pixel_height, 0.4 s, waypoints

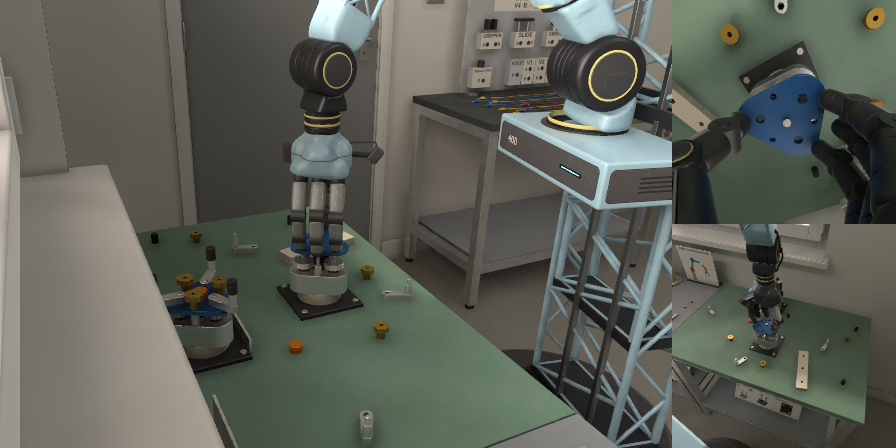R -17 426 965, 0 100 -1, -8 -1 -100, 83, tips 0 -46 177, 30 43 179, 0 60 178, -30 43 179. Base. Camera 562, 1 40 92, 100 -2 0

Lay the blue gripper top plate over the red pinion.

R320233126500500500485t500511499i500490499m500500500r500492499
